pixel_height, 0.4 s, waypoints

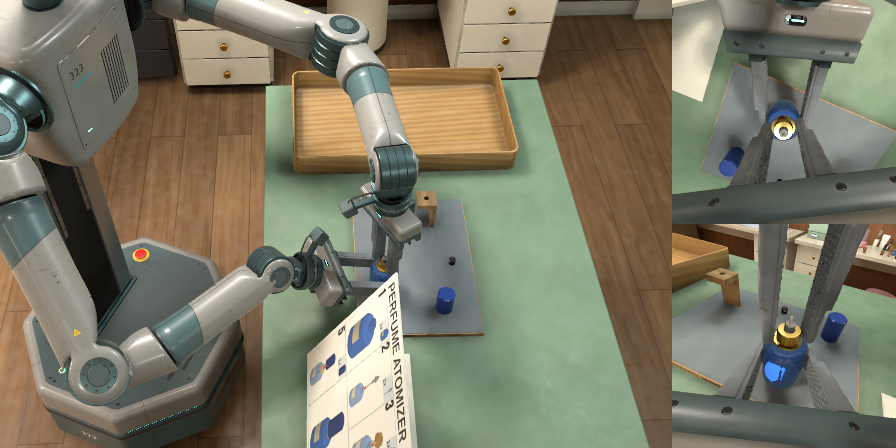R 108 1296 929, 83 47 30, 33 0 -94, 55. L 104 1246 929, 0 100 1, -54 -1 84, 34. Base. Camera 1342, 1 77 63, 100 -1 0

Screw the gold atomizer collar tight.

R385275045500500500490 L384259095500387499500 B500500500
